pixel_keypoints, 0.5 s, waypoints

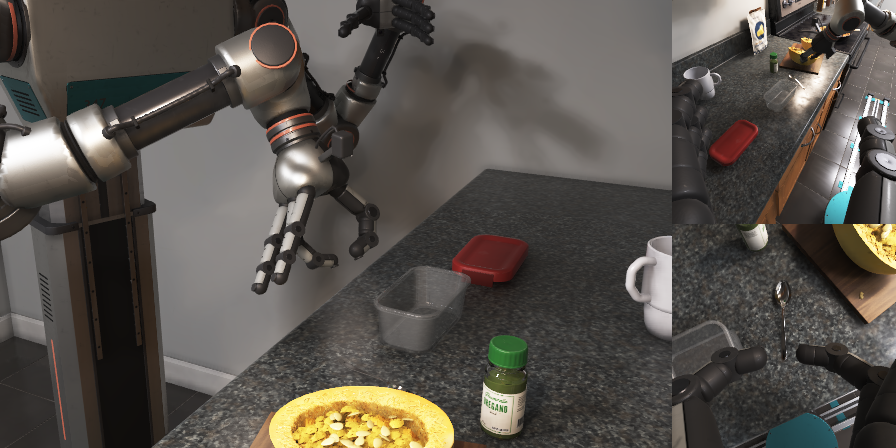R 11 45 820, 38 92 -9, -76 25 -60, 22, tips 0 -23 129, 23 102 129, 0 17 130, -23 102 129. L 89 -343 1258, 5 59 -81, -100 5 -2, 126, tips 0 76 145, 23 -74 147, 0 -74 147, -23 -74 147. Base. Camera 1365, 1 -95 -32

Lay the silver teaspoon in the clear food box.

R504443496544588486516597495t500503500i500500501m500501500r500500501 L542173500
